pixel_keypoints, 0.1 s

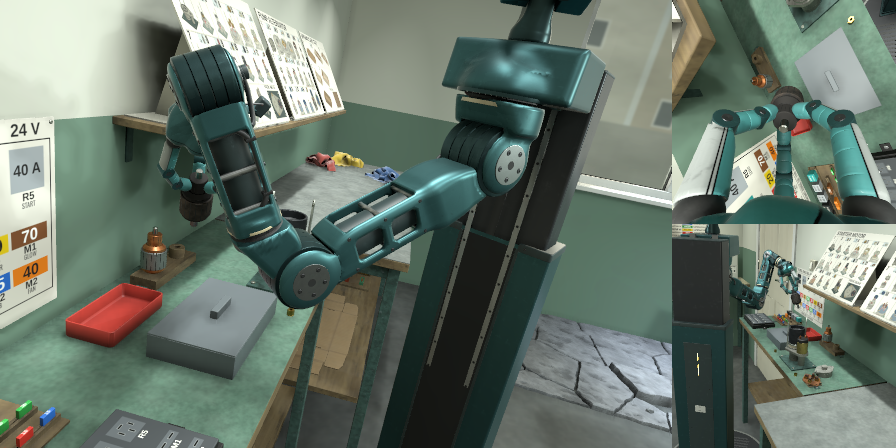R -211 -69 683, -29 59 76, 12 81 -58, 20, tips 0 -17 151, 17 10 151, -16 9 151. Base. Camera 462, 18 -94 -31

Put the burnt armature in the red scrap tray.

R367350502364416511361461494t501537471i453474448m546478454 B500500500
